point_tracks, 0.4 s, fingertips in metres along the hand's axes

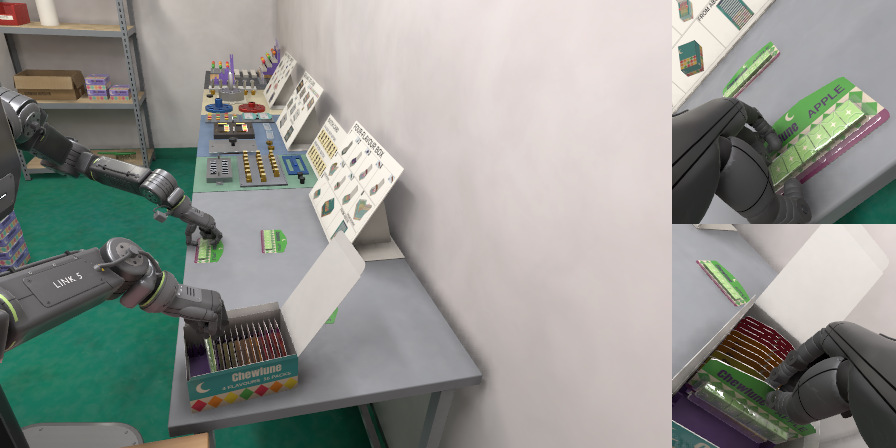R -215 185 731, 6 85 53, 95 -22 23, 0, tips 13 33 104, 21 41 105, 5 42 105, -8 36 47, -18 35 43. L -362 60 1171, -6 87 49, -98 5 -21, 18, tips 14 -18 90, 14 -61 91, 6 -37 62, -8 -34 55, -18 -33 50. Base. Camera 643, 6 -87 -49
0: (192.8, 276.4, 0.668)
1: (203.7, 332.6, 0.729)
2: (215.5, 329.5, 0.733)
3 thumb: (0.013, 0.033, 0.104)
4 index: (0.021, 0.041, 0.105)
5 middle: (0.005, 0.042, 0.105)
6 ring: (-0.008, 0.036, 0.047)
7 little: (-0.018, 0.035, 0.043)
10: (199.4, 206.0, 1.113)
11: (196.1, 245.3, 1.167)
12: (210.6, 244.5, 1.175)
13 thumb: (0.014, -0.018, 0.090)
14 index: (0.014, -0.061, 0.091)
15 middle: (0.006, -0.037, 0.062)
16 ring: (-0.008, -0.034, 0.055)
17 little: (-0.018, -0.033, 0.050)
base: (0.000, 0.000, 0.000)

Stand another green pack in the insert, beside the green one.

0: (192.4, 279.8, 0.675)
1: (203.8, 335.1, 0.736)
2: (215.6, 332.1, 0.740)
3 thumb: (0.016, 0.048, 0.098)
4 index: (0.018, 0.033, 0.101)
5 middle: (0.004, 0.035, 0.102)
7 little: (-0.018, 0.034, 0.044)
10: (199.4, 206.6, 1.114)
11: (197.5, 245.8, 1.169)
12: (209.1, 245.2, 1.175)
13 thumb: (0.014, -0.023, 0.090)
14 index: (0.014, -0.055, 0.092)
17 little: (-0.018, -0.033, 0.049)
